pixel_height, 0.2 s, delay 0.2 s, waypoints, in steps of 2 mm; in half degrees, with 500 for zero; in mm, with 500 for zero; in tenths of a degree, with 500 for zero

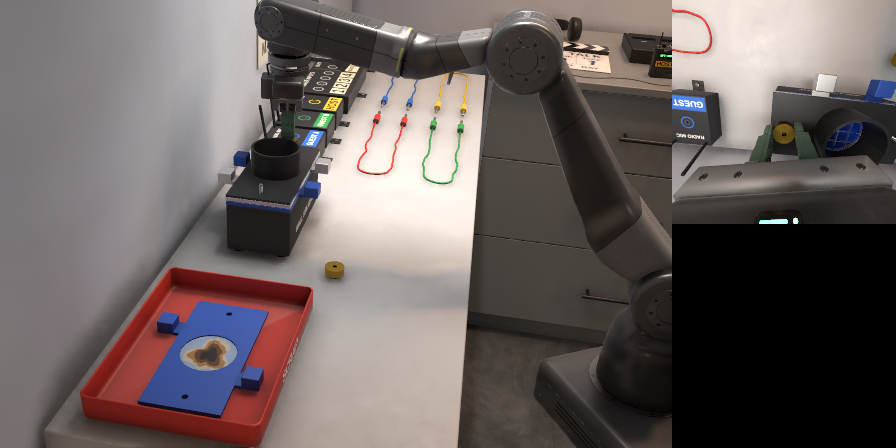R -57 516 1219, 0 100 0, 0 0 -100, 28. Base. Camera 1483, 2 48 88, 100 -5 0

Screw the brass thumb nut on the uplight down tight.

R287139484500603500472 B500500501
